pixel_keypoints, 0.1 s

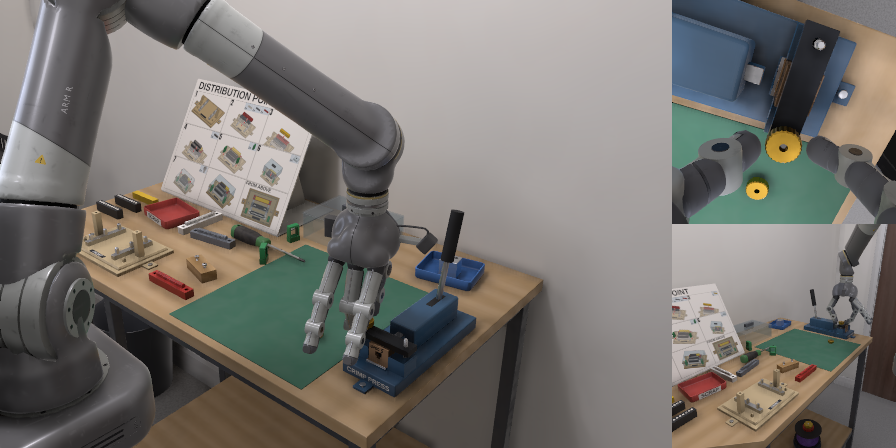R 44 136 1007, 0 91 42, -42 38 -82, 33, tips 0 -29 175, 30 125 157, 0 27 178, -30 124 157. Camera 637, 0 -91 -42

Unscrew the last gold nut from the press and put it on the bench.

R529528501540624493516639509t500501500i500499501m500500500r500500500
